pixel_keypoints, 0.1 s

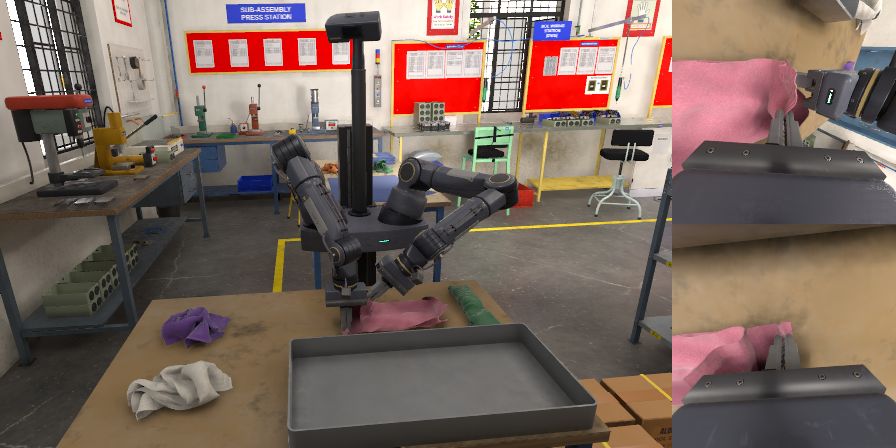R 28 283 1208, 2 95 31, -100 5 -8, 2. L 97 208 1236, -72 67 15, -68 -67 -29, 2. Base. Camera 665, -3 -95 -32

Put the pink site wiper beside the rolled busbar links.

R509588498512645498507646498 L566562499531599498538609500 B500500500
